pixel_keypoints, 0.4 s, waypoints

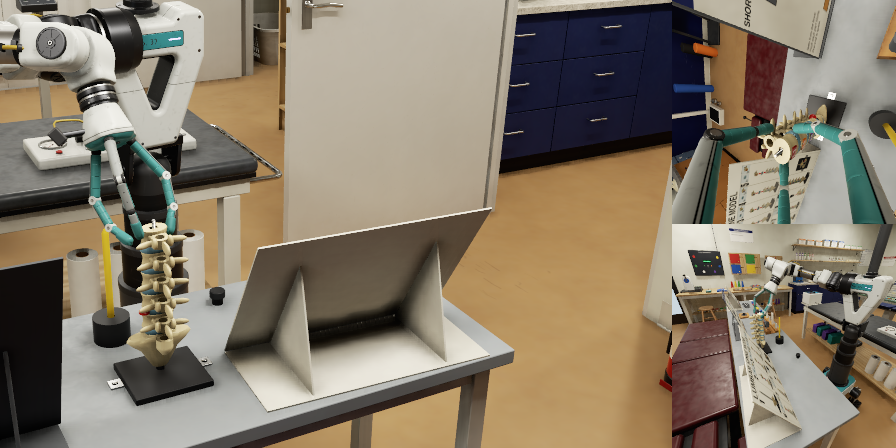R -299 14 1411, 32 95 -7, -10 10 99, 50, tips 0 -24 200, 20 11 199, -40 24 202. Base. Camera 849, 4 -92 -40

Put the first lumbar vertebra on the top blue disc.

R271372501297481518286487500t500498500i502501500m529483495 B500499500
